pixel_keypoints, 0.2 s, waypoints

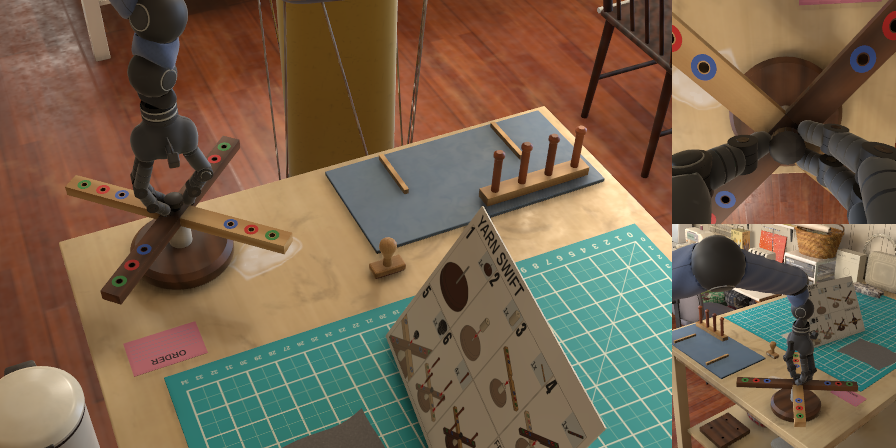R -284 -46 1697, 2 73 68, -96 21 -19, 23, tips 0 -23 176, 15 23 177, -15 23 178. Base. Camera 2163, -2 -73 -69

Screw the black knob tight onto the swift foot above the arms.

R330380500346461496331459503t500516493i500488496m500485495 B500500500
